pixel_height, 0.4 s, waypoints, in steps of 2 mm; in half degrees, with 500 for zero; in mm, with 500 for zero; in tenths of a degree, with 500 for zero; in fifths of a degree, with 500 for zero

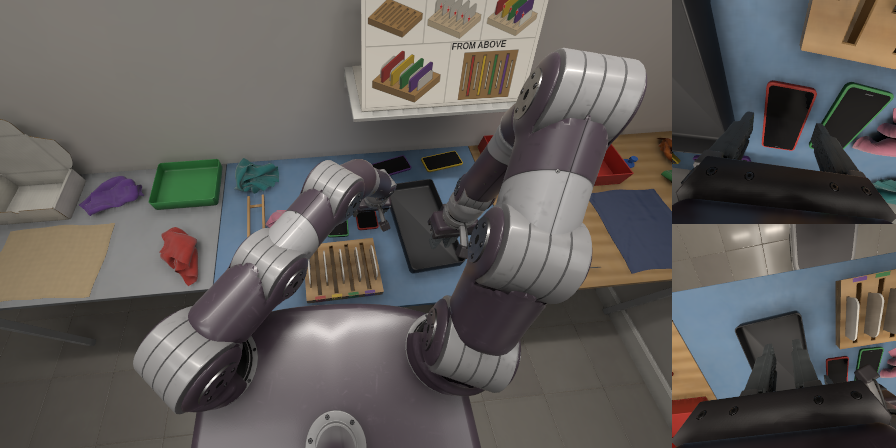R 268 691 340, 0 100 1, -99 0 -12, 25. L 106 822 518, -3 96 26, -99 0 -11, 81. Base. Head -3 60. Camera 1673, 0 87 50, 100 0 0

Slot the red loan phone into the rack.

L366212417500499500498 E500499
